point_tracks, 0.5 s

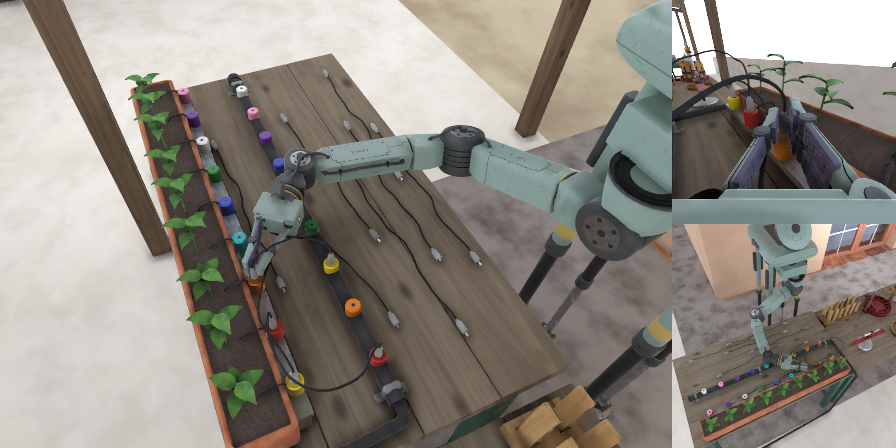R -146 72 873, -29 76 -58, -96 -23 16, 11. Base. Camera 841, 0 -63 -78
0: (278.1, 213.1, 0.943)
1: (262.7, 264.6, 0.871)
2: (246.8, 260.4, 0.876)
base: (0.000, 0.000, 0.000)

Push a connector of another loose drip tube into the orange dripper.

0: (278.7, 220.7, 0.959)
1: (261.1, 272.8, 0.893)
2: (251.1, 270.1, 0.896)
